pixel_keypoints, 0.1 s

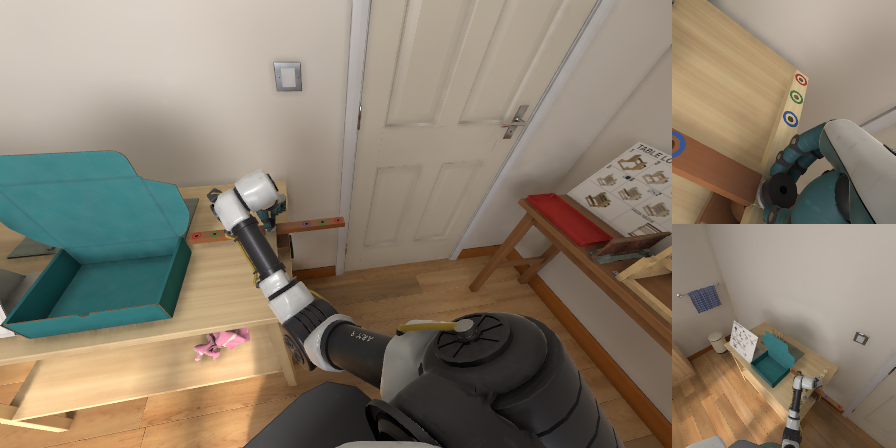R -199 -4 732, -4 72 69, -10 -69 71, 24, tips 15 27 124, 24 65 125, 6 66 125, -10 41 58, -21 41 52. Base. Head -40 42. Camera 622, 4 -71 -70

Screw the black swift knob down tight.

R426448500431501509436492493t504537483i497480493m499481492r500500500l500501498 B500500500 E500500
